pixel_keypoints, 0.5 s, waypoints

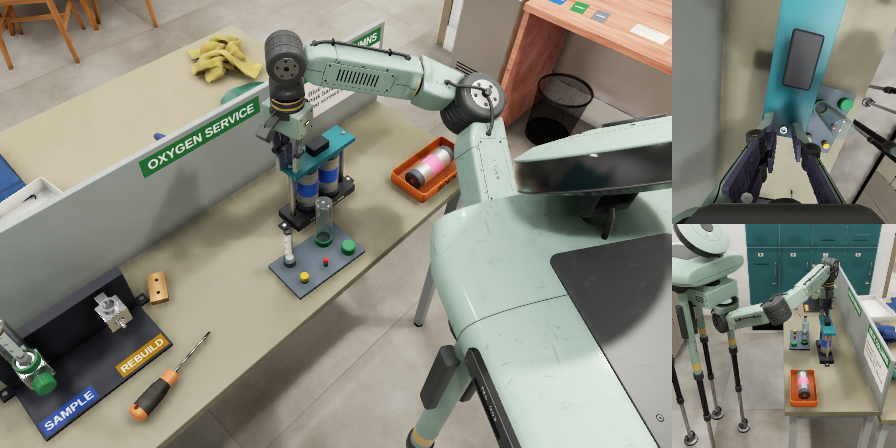R -94 -130 1091, -3 63 77, 85 43 -32, 18. Base. Camera 961, 3 -63 -78

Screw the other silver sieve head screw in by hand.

R451336500445409488462399512 B500500500
